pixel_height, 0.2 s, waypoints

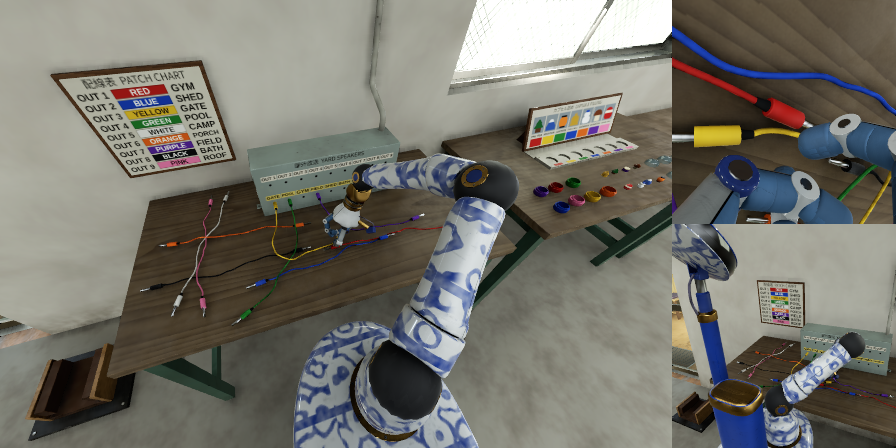R -1 670 519, -33 93 -15, -84 -36 -40, 27, tips 0 28 102, 16 9 133, -16 9 133. Base. Camera 705, 0 75 66, 100 0 0

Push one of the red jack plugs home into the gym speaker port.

R339242018500505500499t500500499i500500500m500500500 B500500500
